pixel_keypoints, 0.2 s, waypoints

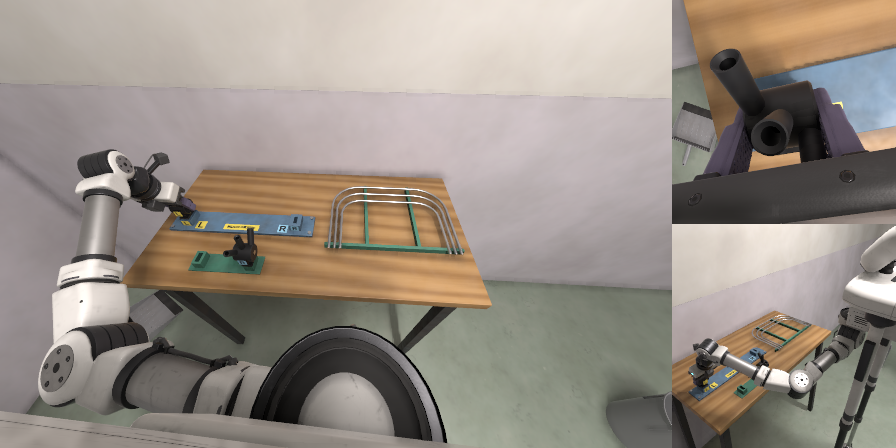R -464 -54 676, 2 27 96, 100 5 -4, 48. Base. Camera 550, 0 -65 -76

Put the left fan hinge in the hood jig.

R315448504333472504361474503 B500500500
